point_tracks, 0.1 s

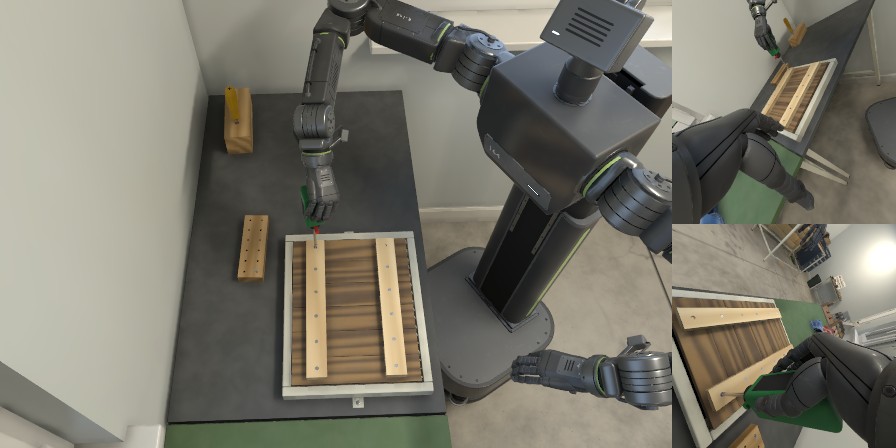R -33 -28 1200, -24 60 76, 43 77 -47, 35, tips 21 4 104, 20 51 108, 2 51 108, -12 48 103, -27 45 93. L 374 272 984, 0 54 84, 88 40 -26, 81, tips 13 10 103, 18 -89 104, 3 -90 105, -11 -90 102, -24 -88 86. Base. Camera 1993, 0 -54 -84
0: (333.0, 173.5, 1.109)
1: (314.5, 200.8, 1.213)
2: (325.0, 220.0, 1.187)
3: (0.021, 0.004, 0.104)
4: (0.020, 0.051, 0.108)
5: (0.002, 0.051, 0.108)
6: (-0.012, 0.048, 0.103)
7: (-0.027, 0.045, 0.093)
10: (568.4, 352.2, 0.883)
11: (572.5, 388.7, 0.972)
12: (517.3, 362.4, 0.997)
13: (0.013, 0.010, 0.103)
14: (0.018, -0.089, 0.104)
15: (0.003, -0.090, 0.105)
16: (-0.011, -0.090, 0.102)
17: (-0.024, -0.088, 0.086)
base: (0.000, 0.000, 0.000)

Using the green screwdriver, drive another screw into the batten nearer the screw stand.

0: (332.7, 175.4, 1.114)
1: (315.7, 204.9, 1.215)
2: (323.4, 218.9, 1.196)
3: (0.016, 0.021, 0.102)
4: (0.018, 0.040, 0.104)
5: (0.003, 0.046, 0.106)
6: (-0.010, 0.038, 0.099)
7: (-0.022, 0.044, 0.092)
10: (568.5, 352.3, 0.883)
11: (572.6, 388.7, 0.972)
12: (517.4, 362.4, 0.997)
